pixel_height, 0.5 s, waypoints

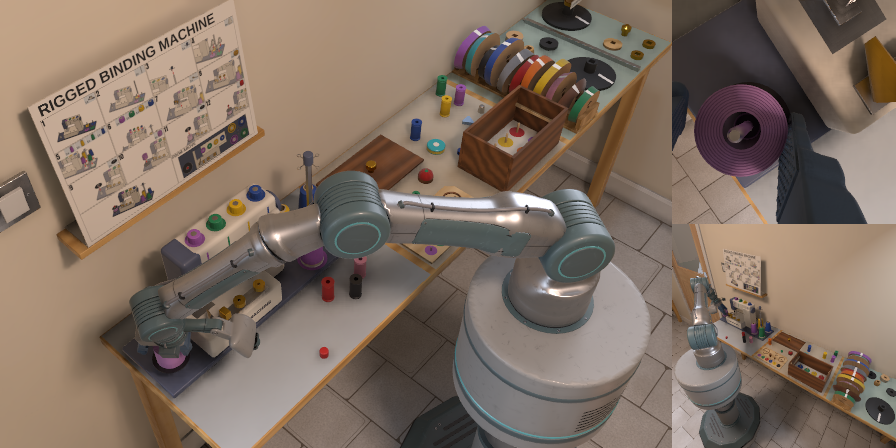R -302 1253 816, -1 94 35, 100 2 -2, 67. Base. Camera 1341, 0 74 68, 100 0 0

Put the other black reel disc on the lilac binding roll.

R183343101500500501499 B500500500
